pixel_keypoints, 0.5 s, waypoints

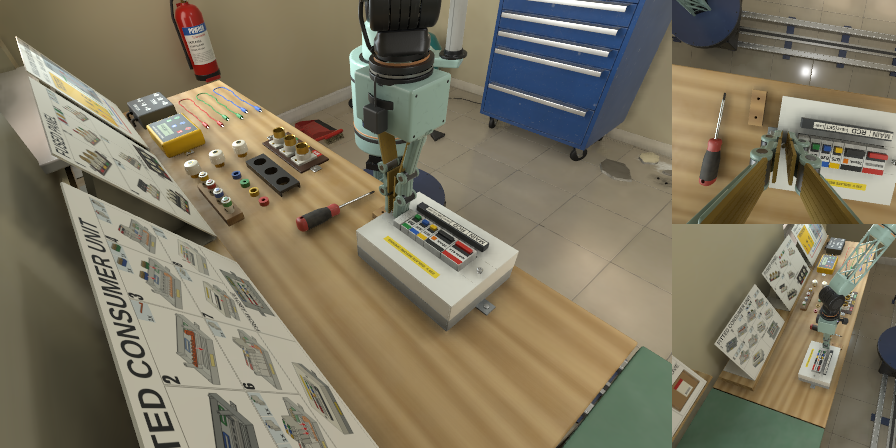R 114 -41 683, 9 73 67, 61 49 -62, 7. Base. Camera 534, -10 -73 -67

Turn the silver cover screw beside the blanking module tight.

R558380504549461500566466507 B500500500
